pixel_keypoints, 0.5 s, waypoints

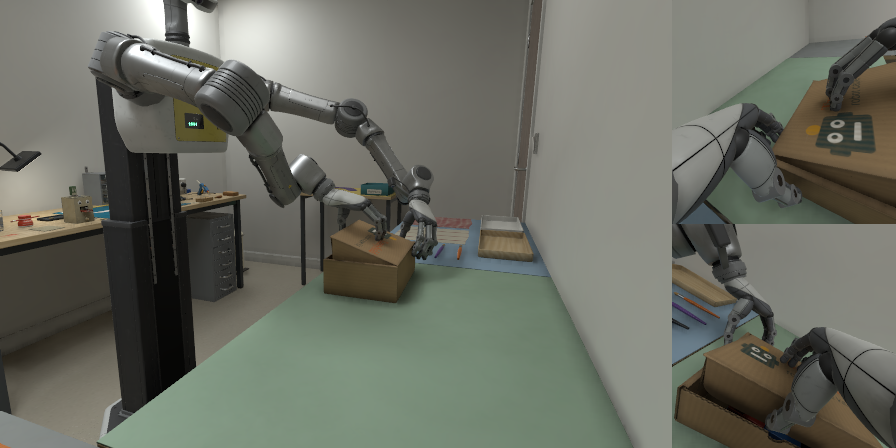R 74 33 1036, 28 93 23, 91 -18 -38, 79, tips 11 1 133, 25 95 136, 7 97 135, -11 94 131. L 198 68 1093, -39 92 1, -38 -17 91, 80, tips 11 -3 134, 24 -99 135, 7 -99 135, -11 -99 131. Base. Camera 344, 0 -98 -19

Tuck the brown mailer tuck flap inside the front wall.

R517450495510518496541513501t501507500i500501500m500499500r500501500 L586476500560530497579541504t500500500i502503501m500500500r500500500 B500500500
